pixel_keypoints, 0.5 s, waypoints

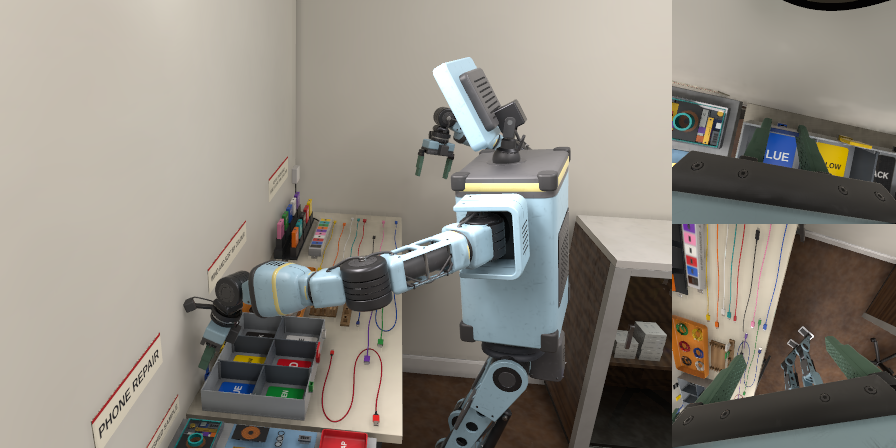R 351 -183 2008, -18 95 26, 90 5 43, 110. L -306 319 1305, -40 84 37, 11 -35 93, 35. Base. Camera 872, 3 -93 -35

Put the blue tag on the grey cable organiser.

R602376500 L387647504375697500368714507 B500500500
